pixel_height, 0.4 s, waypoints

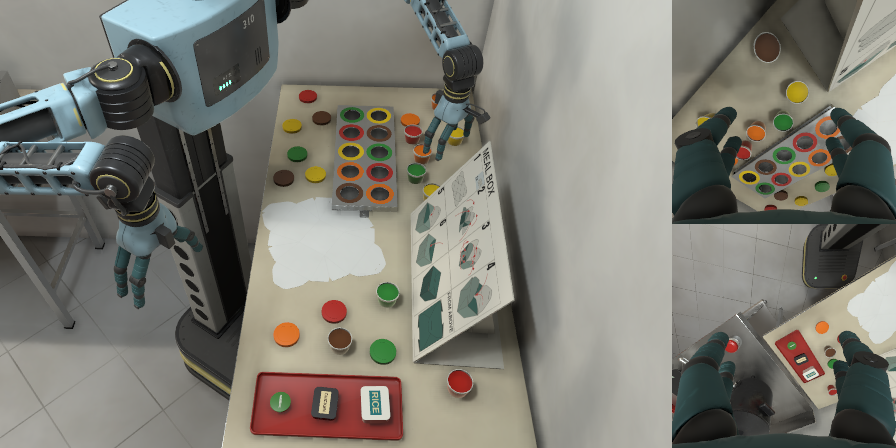R -282 761 550, 0 100 0, 56 0 83, 112, tips 19 -66 131, 19 66 131, -19 66 131, -19 -66 131. L 274 947 1067, 0 100 0, -68 0 -73, 98, tips 19 57 131, 19 -58 132, -19 -58 132, -19 57 131. Base. Camera 1134, 0 76 64, 100 0 0

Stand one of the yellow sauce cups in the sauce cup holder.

R160266373 L442152154499539500470t500484500i500516500m500516500r500484500 B500500500
